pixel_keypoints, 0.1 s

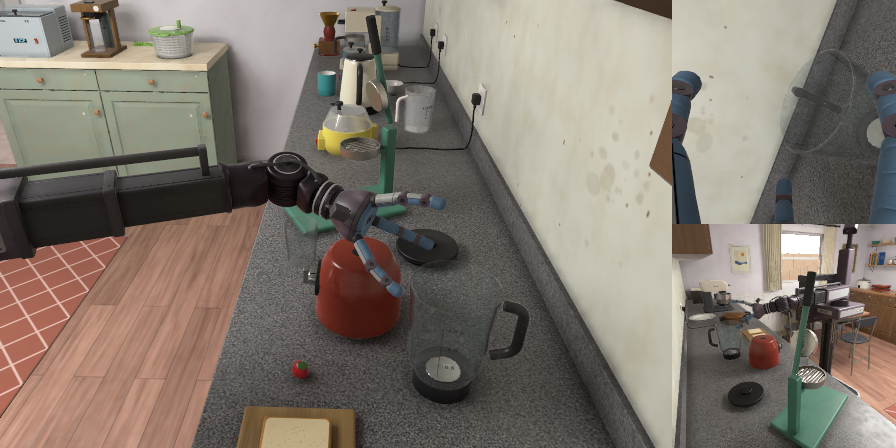R 129 33 806, 86 44 -26, -22 77 59, 142, tips 0 -82 147, 71 41 147, -71 41 147. Camera 692, 1 -86 -51

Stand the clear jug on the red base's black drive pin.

R527488476614473471581595473
